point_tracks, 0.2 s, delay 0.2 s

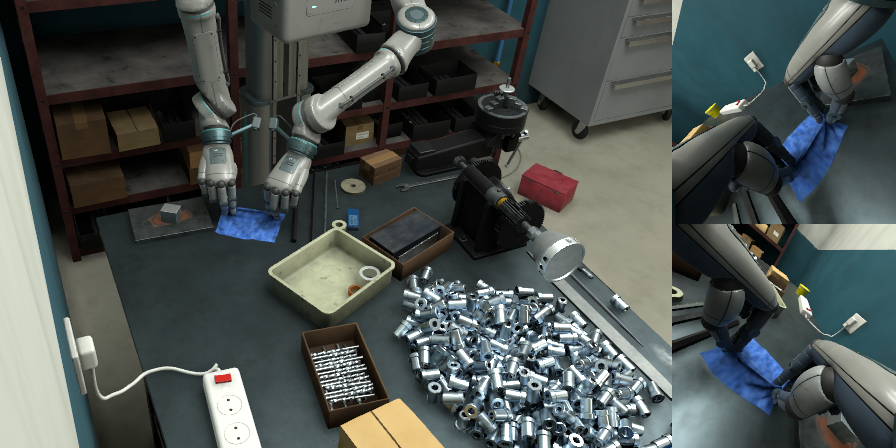R -227 -35 1487, 1 85 53, 12 52 -84, 0, tips 17 42 122, 23 56 122, 6 51 124, -8 29 65, -17 30 57. L -130 -24 1485, -16 82 55, 39 -46 80, 0, tips 15 -40 123, 24 -52 120, 6 -51 124, -8 -28 68, -17 -30 59. Camera 932, 6 -79 -62
0: (223.1, 155.9, 1.423)
1: (228.2, 204.4, 1.495)
2: (228.2, 209.1, 1.478)
3: (0.017, 0.042, 0.122)
4: (0.023, 0.056, 0.122)
5: (0.006, 0.051, 0.124)
6: (-0.008, 0.029, 0.065)
7: (-0.017, 0.030, 0.057)
10: (280.0, 162.7, 1.419)
11: (275.7, 209.6, 1.493)
12: (271.4, 213.8, 1.477)
13: (0.015, -0.040, 0.123)
14: (0.024, -0.052, 0.120)
15: (0.006, -0.051, 0.124)
16: (-0.008, -0.028, 0.068)
17: (-0.017, -0.030, 0.059)

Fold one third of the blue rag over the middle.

0: (226.0, 147.5, 1.438)
1: (226.9, 202.5, 1.483)
2: (227.0, 205.1, 1.463)
3: (0.017, 0.053, 0.117)
4: (0.023, 0.055, 0.121)
5: (0.006, 0.044, 0.121)
6: (-0.009, 0.029, 0.063)
7: (-0.016, 0.030, 0.057)
10: (282.2, 154.4, 1.434)
11: (274.7, 208.2, 1.481)
12: (270.4, 210.2, 1.463)
13: (0.017, -0.054, 0.117)
14: (0.022, -0.047, 0.119)
15: (0.006, -0.045, 0.120)
16: (-0.008, -0.028, 0.064)
17: (-0.016, -0.031, 0.058)
